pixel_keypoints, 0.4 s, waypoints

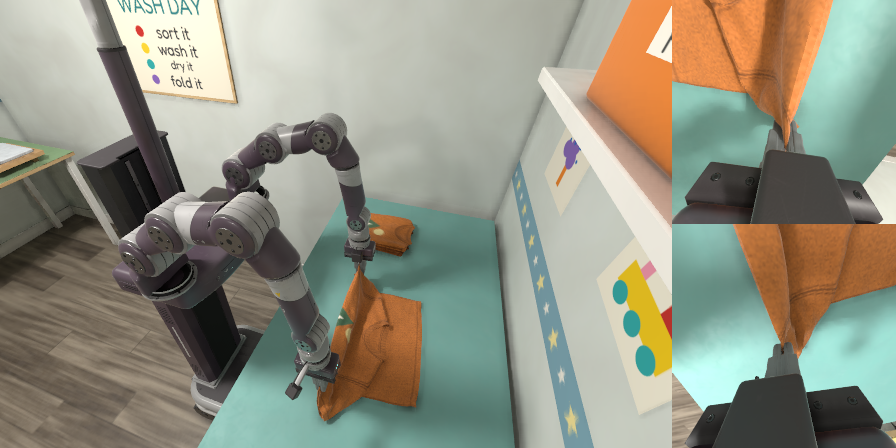R -35 400 777, 8 79 61, 94 14 -30, 3. L 86 160 1081, 8 79 61, -95 -13 29, 7. Base. Camera 1662, 0 -78 -63

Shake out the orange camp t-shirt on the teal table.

R462702555463735551468738555 L507537538506573535509574539 B500500500
